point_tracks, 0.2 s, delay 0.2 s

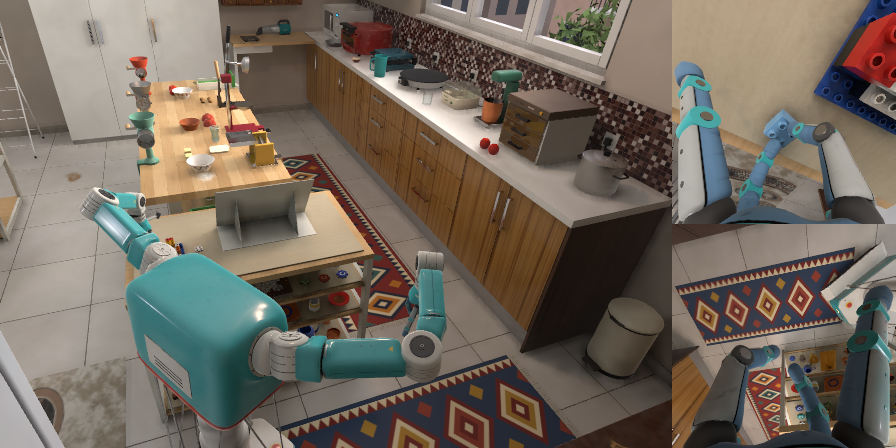R 254 287 1379, -4 82 57, -82 -35 45, 17, tips 0 -16 123, 95 0 110, 0 15 123, -96 0 108. L -806 87 1886, -5 83 56, 99 -1 11, 15, tips 0 14 123, 95 0 110, 0 -14 123, -96 0 109. Base. Camera 1202, 4 -83 -56
0: (423.5, 287.5, 1.310)
1: (423.2, 319.1, 1.370)
2: (412.2, 313.6, 1.387)
3: (0.000, -0.016, 0.123)
4: (0.095, 0.000, 0.110)
5: (0.000, 0.015, 0.123)
6: (-0.096, 0.000, 0.108)
10: (137.5, 219.9, 1.819)
11: (147.4, 243.6, 1.888)
12: (138.7, 243.7, 1.884)
13: (0.000, 0.014, 0.123)
14: (0.095, 0.000, 0.110)
15: (0.000, -0.014, 0.123)
16: (-0.096, 0.000, 0.109)
base: (0.000, 0.000, 0.000)

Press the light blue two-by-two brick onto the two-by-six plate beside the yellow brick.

0: (423.4, 287.4, 1.311)
1: (423.2, 319.0, 1.370)
2: (412.2, 313.6, 1.387)
4: (0.097, 0.000, 0.108)
5: (0.000, 0.016, 0.123)
6: (-0.096, 0.000, 0.109)
10: (137.5, 220.0, 1.820)
11: (146.2, 243.7, 1.888)
12: (139.9, 243.8, 1.885)
13: (0.000, 0.010, 0.121)
14: (0.092, 0.000, 0.112)
15: (0.000, -0.009, 0.121)
16: (-0.090, 0.000, 0.113)
